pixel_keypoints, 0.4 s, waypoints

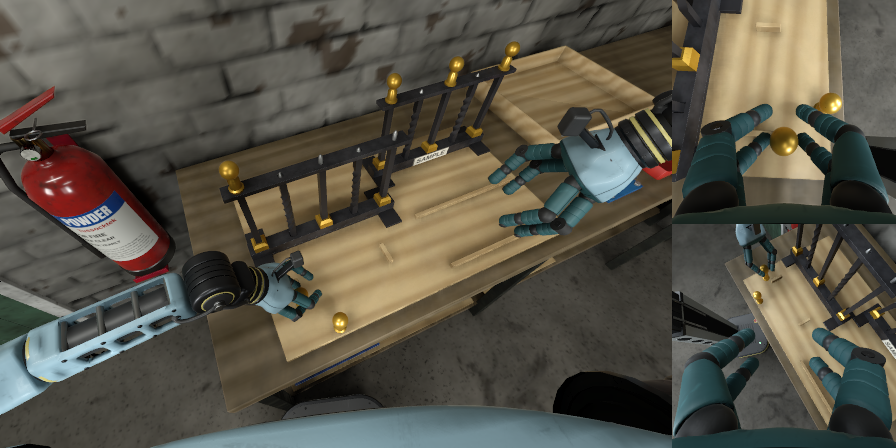R 249 -31 431, -57 41 71, 10 -83 55, 59, tips 18 -38 131, 19 37 131, -19 38 131, -19 -38 131. L -61 133 613, 53 23 82, 45 75 -50, 23, tips 18 20 131, 19 -20 131, -19 -22 132, -19 22 132. Base. Head -6 56. Camera 696, 0 -55 -83

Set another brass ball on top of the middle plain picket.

R776395500680503497667433503t500500500i500500500m500501500r500500500 L427506383479536408465507414t500500500i500499501m500508498r500492498 B500500499
